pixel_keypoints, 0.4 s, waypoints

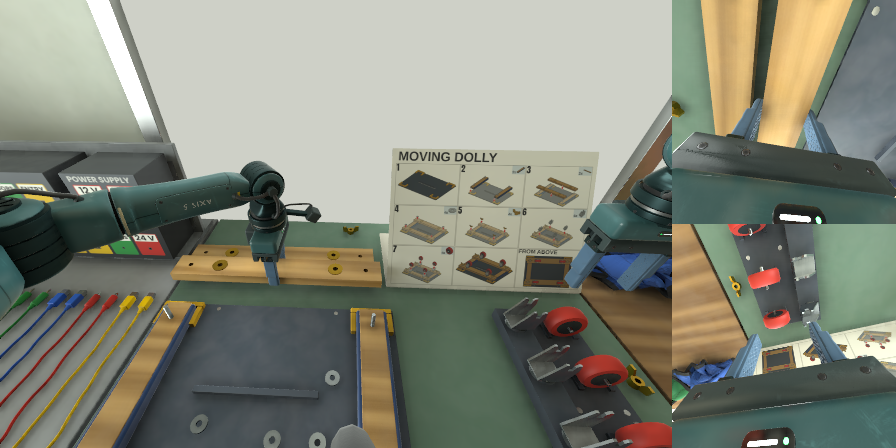R 398 83 417, 0 80 60, -100 -4 5, 67. L -127 96 602, 0 80 60, -5 60 -80, 55. Base. Camera 481, 0 -80 -60

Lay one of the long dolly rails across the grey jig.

R819483498 L420510306427610328435568332 B500500500
